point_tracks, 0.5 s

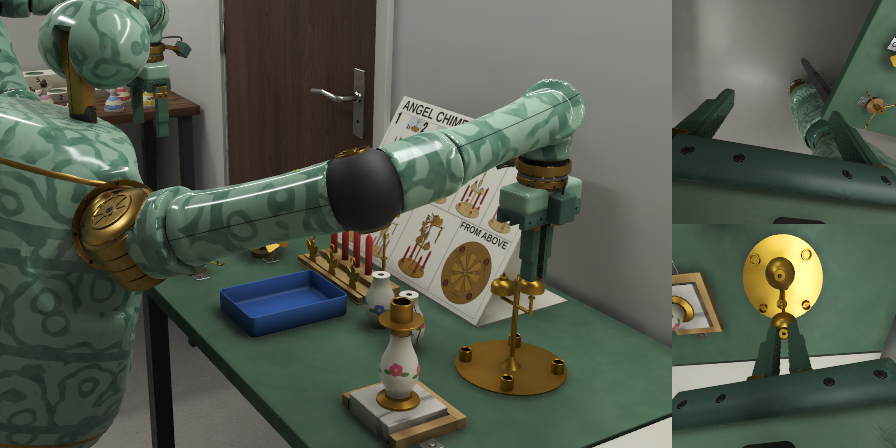R 261 60 1216, -1 94 34, 78 -21 59, 11. L -355 -192 1756, -1 94 35, 54 30 -79, 110. Base. Camera 636, 1 -94 -35
0: (540.9, 181.8, 1.175)
1: (525.2, 271.3, 1.207)
2: (540.4, 265.8, 1.225)
10: (145.5, 59.8, 1.715)
11: (162.5, 130.1, 1.705)
12: (136.6, 115.6, 1.808)
base: (0.000, 0.000, 0.000)

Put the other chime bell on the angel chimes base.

0: (540.4, 191.0, 1.179)
1: (527.3, 278.8, 1.215)
2: (537.2, 275.2, 1.226)
10: (145.4, 59.8, 1.715)
11: (162.5, 130.1, 1.706)
12: (136.6, 115.6, 1.808)
